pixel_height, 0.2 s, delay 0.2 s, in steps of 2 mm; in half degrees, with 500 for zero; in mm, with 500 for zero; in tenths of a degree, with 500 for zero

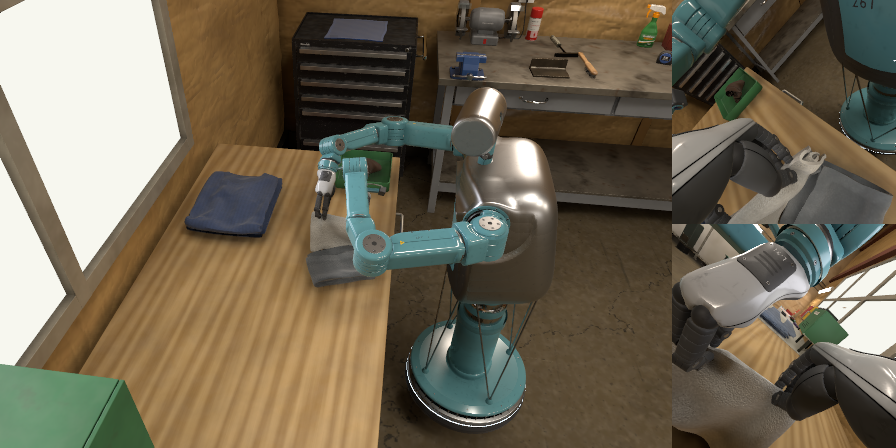R -31 1006 1255, -9 94 -32, -23 -33 -91, 0, tips 15 42 122, 20 58 125, 3 55 124. L 82 1018 1232, -8 95 -31, -23 -32 -92, 3, tips 15 -40 123, 22 -58 124, 3 -57 124. Base. Camera 1979, 0 64 77, 100 -1 0

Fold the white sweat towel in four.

R325212481491500502500t505533481i500475487m502488494 L361219478491501503497t505464480i498523489m501511495 B500500500
